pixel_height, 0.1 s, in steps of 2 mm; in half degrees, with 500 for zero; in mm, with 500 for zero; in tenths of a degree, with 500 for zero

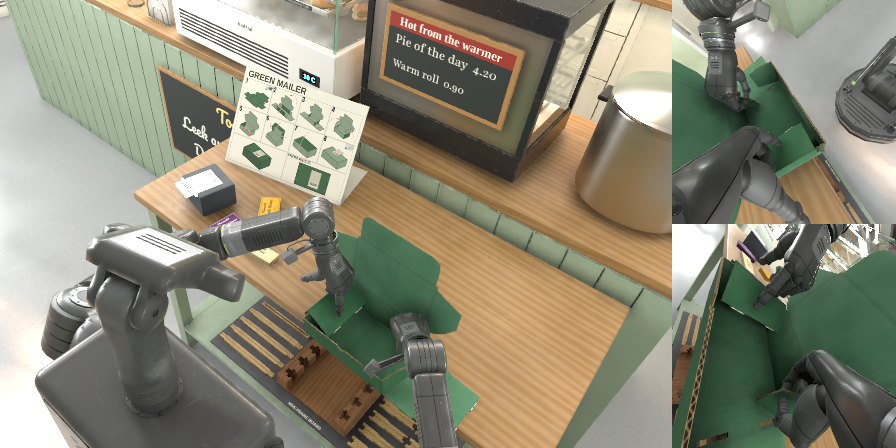R 203 1053 701, 18 95 25, -25 -20 95, 0, tips 16 34 107, 20 48 107, 7 46 62, -10 43 56, -22 42 50. L 15 1011 801, -27 94 21, -74 -34 59, 72, tips 15 12 123, 15 -106 124, 7 -44 75, -10 -40 66, -21 -39 59. Base. Camera 1896, 3 70 72, 100 -5 0

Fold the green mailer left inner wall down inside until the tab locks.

R402345418501500499501t504514489i504483485m500500500r500500500l500500500 L320296442499481501499t500500500i500503501m500500500r500500500l501500500 B500500500
